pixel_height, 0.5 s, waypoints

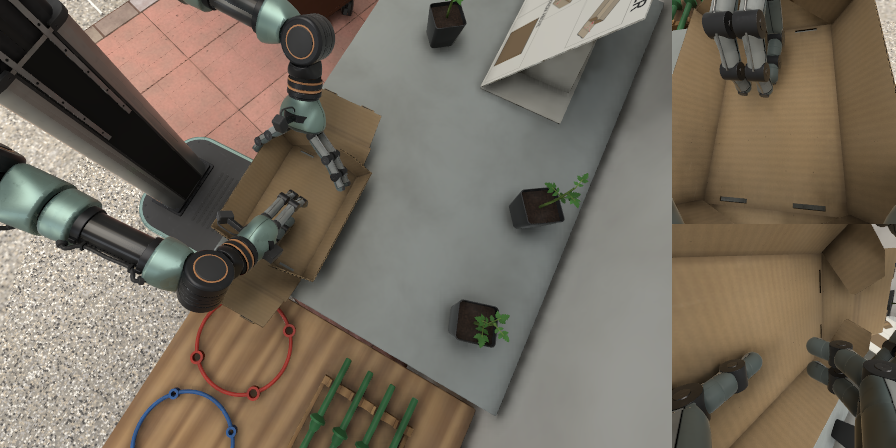R -89 648 189, 44 64 63, 37 -77 52, 38, tips 0 -28 145, 12 28 147, -12 28 147. L -79 630 270, -14 77 -62, -86 21 46, 126, tips 0 102 125, 12 -102 129, -12 -101 129. Base. Camera 684, -1 97 25, 100 1 0

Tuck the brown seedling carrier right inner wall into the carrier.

R291213030500500501520t500480503i500500500m500500500 L314177064507500512500t500500500i500500500m500499499 B500500500
